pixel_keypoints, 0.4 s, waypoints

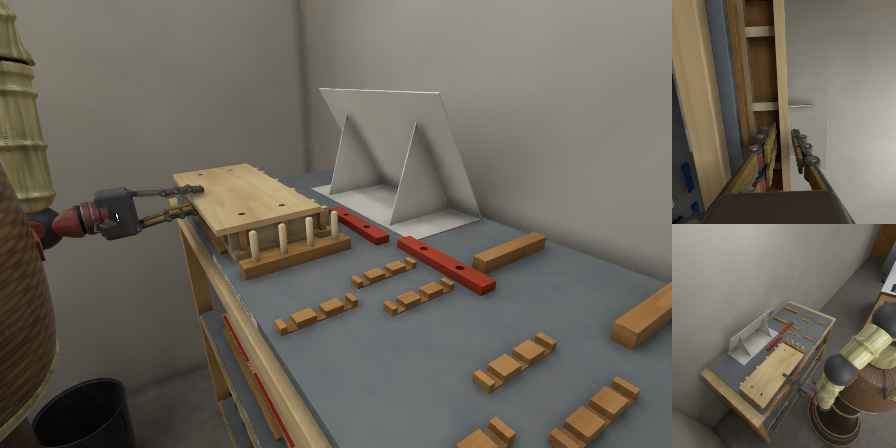R -305 -55 790, 85 -23 47, -3 -92 -39, 24. Base. Camera 321, -3 -92 -38

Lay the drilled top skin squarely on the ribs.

R287480487352477488349448488 B500500500
